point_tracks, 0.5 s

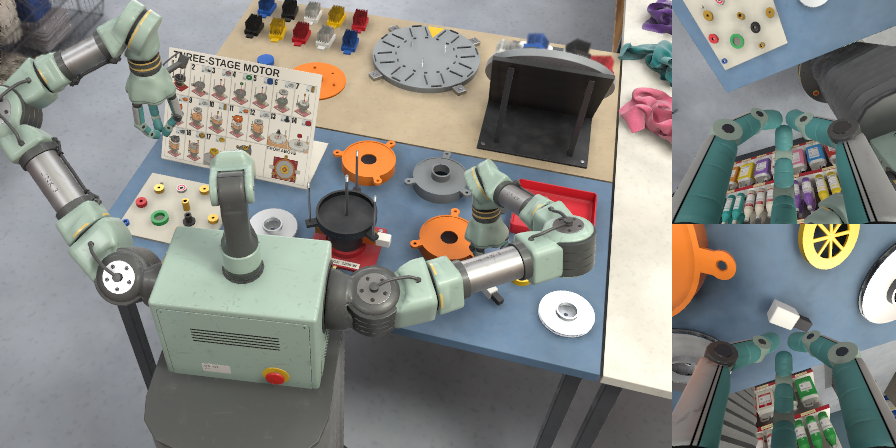R 343 106 1717, 13 82 56, 49 44 -75, 10, tips 0 -13 147, 11 6 147, -12 6 147. L -354 -190 1528, 0 68 73, 99 10 -9, 5, tips 0 11 147, 9 -5 146, -9 -5 146. Base. Camera 2211, 0 -68 -74
0: (485.5, 226.3, 1.650)
1: (482.2, 266.4, 1.728)
2: (490.8, 272.9, 1.705)
3: (0.000, -0.013, 0.147)
4: (0.011, 0.006, 0.147)
5: (-0.012, 0.006, 0.147)
10: (148.0, 79.7, 1.440)
11: (165.0, 128.9, 1.527)
12: (153.0, 127.9, 1.529)
13: (0.000, 0.011, 0.147)
14: (0.009, -0.005, 0.146)
15: (-0.009, -0.005, 0.146)
base: (0.000, 0.000, 0.000)

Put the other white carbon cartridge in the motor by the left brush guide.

0: (483.5, 238.5, 1.696)
1: (476.3, 274.1, 1.786)
2: (492.7, 286.8, 1.740)
3: (0.000, -0.028, 0.147)
4: (0.025, 0.014, 0.147)
5: (-0.024, 0.014, 0.147)
10: (147.9, 79.5, 1.441)
11: (165.1, 128.8, 1.527)
12: (152.9, 127.8, 1.530)
14: (0.009, -0.006, 0.146)
15: (-0.009, -0.006, 0.146)
base: (0.000, 0.000, 0.001)
